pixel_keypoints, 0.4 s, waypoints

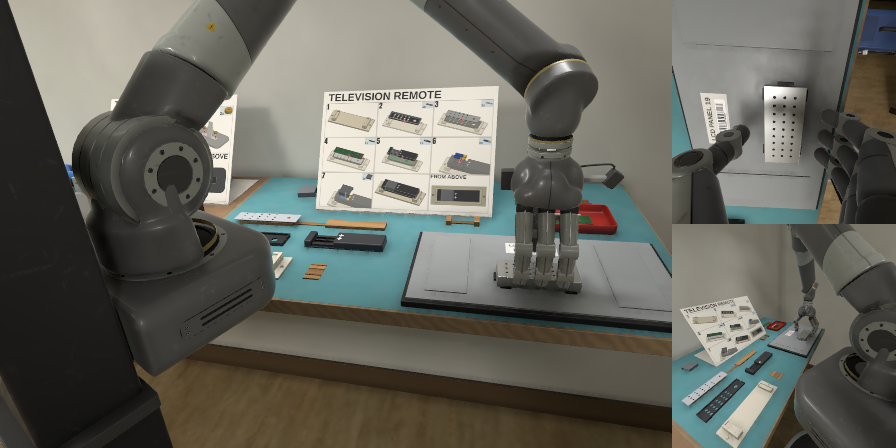R 332 54 764, 10 90 43, -28 44 -85, 92, tips 0 -59 176, 30 57 178, 0 57 178, -30 56 178. Base. Camera 463, -8 -90 -42

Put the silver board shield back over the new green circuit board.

R684418463691487471697550471t500500500i500500500m500500500r500500500 B500500500
